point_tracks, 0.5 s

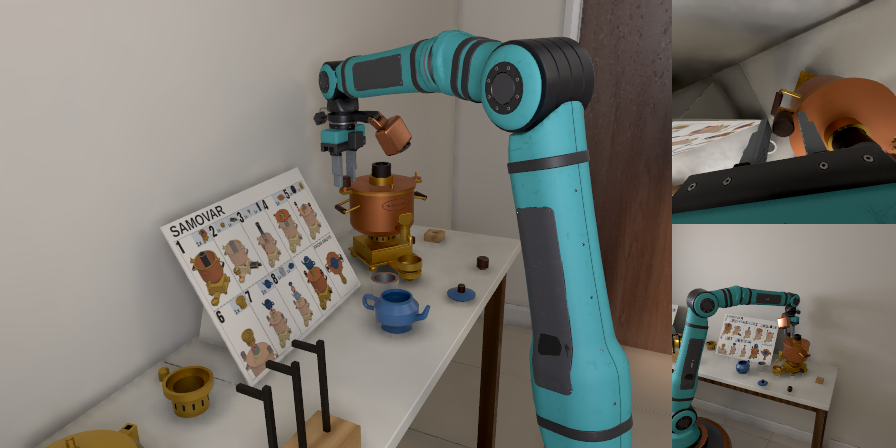R 21 -105 1316, 4 94 34, 61 -29 74, 38. Camera 564, -4 -94 -33
0: (342.1, 126.4, 1.276)
1: (336.3, 180.9, 1.295)
2: (351.2, 175.2, 1.338)

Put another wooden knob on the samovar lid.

0: (346.4, 109.4, 1.262)
1: (341.3, 164.9, 1.279)
2: (354.5, 159.4, 1.325)
